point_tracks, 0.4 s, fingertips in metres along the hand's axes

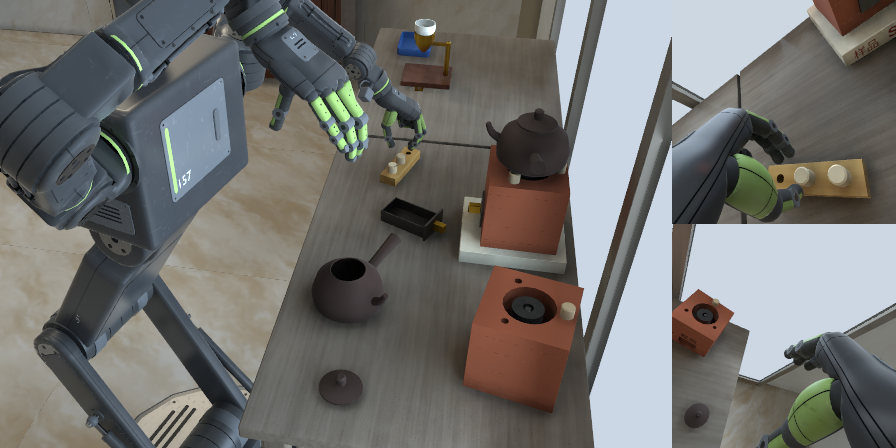R -24 -115 928, 0 79 61, 90 27 -35, 96, tips 15 -12 123, 21 106 124, 4 106 125, -13 107 122, -28 104 102. L 153 -189 1719, 0 79 62, -100 -4 5, 29, tips 15 -25 124, 23 -68 125, 7 -69 125, -10 -40 66, -21 -39 60. Base. Camera 984, 0 -79 -62
0: (314.2, 41.8, 0.854)
1: (276.0, 121.2, 0.948)
2: (357.9, 142.1, 0.908)
3 thumb: (0.015, -0.012, 0.123)
4 index: (0.021, 0.106, 0.124)
5 middle: (0.004, 0.106, 0.125)
6 ring: (-0.013, 0.107, 0.122)
7 little: (-0.028, 0.104, 0.102)
10: (403.6, 96.1, 1.646)
11: (390.0, 141.7, 1.721)
12: (411.1, 142.5, 1.718)
13 thumb: (0.015, -0.025, 0.124)
14 index: (0.023, -0.068, 0.125)
15 middle: (0.007, -0.069, 0.125)
16 ring: (-0.010, -0.040, 0.066)
17 little: (-0.021, -0.039, 0.060)
base: (0.000, 0.000, 0.000)

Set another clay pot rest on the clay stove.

0: (314.4, 41.9, 0.855)
1: (276.1, 121.4, 0.949)
2: (358.1, 142.3, 0.908)
10: (403.9, 109.0, 1.665)
11: (390.3, 153.6, 1.740)
12: (411.3, 154.3, 1.738)
14 index: (0.023, -0.069, 0.125)
15 middle: (0.007, -0.070, 0.125)
